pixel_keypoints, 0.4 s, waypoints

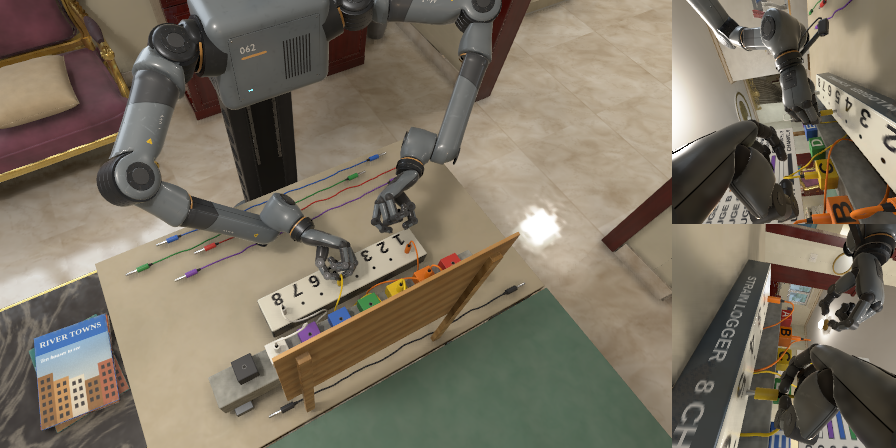R 13 131 1037, 23 97 -8, 95 -24 -18, 0, tips 17 36 108, 25 54 109, 6 44 75, -13 40 66. L 146 17 1010, 24 97 -8, 87 -18 46, 13, tips 17 -26 108, 26 -67 109, 6 -43 75, -13 -40 67. Base. Camera 1896, 3 -52 -86

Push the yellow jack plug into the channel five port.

R493513512500587512508584512t501506497i499492496m500500496r500500496 L549435500569507502555512498t500501500i500500501m500500500r500500500 B500500500
